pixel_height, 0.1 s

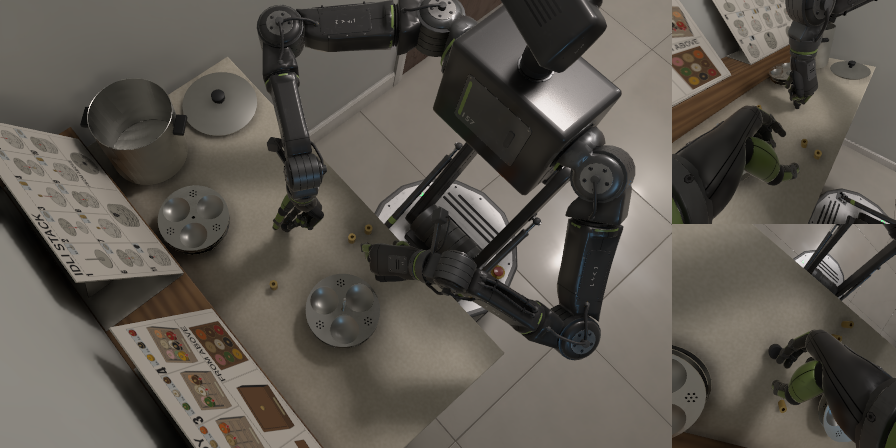R -85 1269 511, -54 75 -39, 61 66 43, 26, tips 15 26 124, 24 67 126, 7 67 125, -10 40 66, -22 39 59. L 128 1214 441, -5 85 53, 100 1 8, 31, tips 15 -15 124, 15 -78 126, 6 -44 74, -10 -40 66, -21 -39 60. Base. Camera 1349, 2 93 37, 100 -2 0

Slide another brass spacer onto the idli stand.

R261210080505500496501t500500500i500500500m500500500r500500500l500500500 L372230114498520499499t500501500i500500500m500500500r500500500l500500500 B500500500
